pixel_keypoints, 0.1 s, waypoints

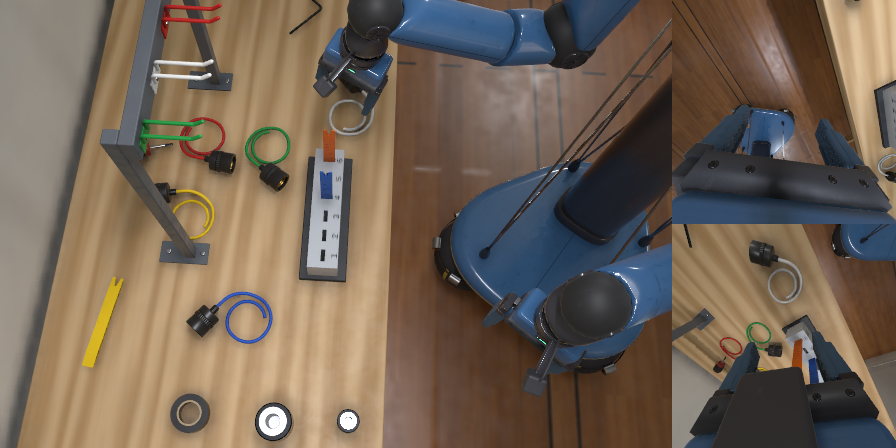R 16 -218 1079, -17 30 94, 87 49 0, 77. L 268 169 940, -11 35 93, -76 -63 14, 94. Camera 1964, 0 -34 -94

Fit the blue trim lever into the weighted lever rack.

R533261496489299492538328502 L718647499651634499714711499
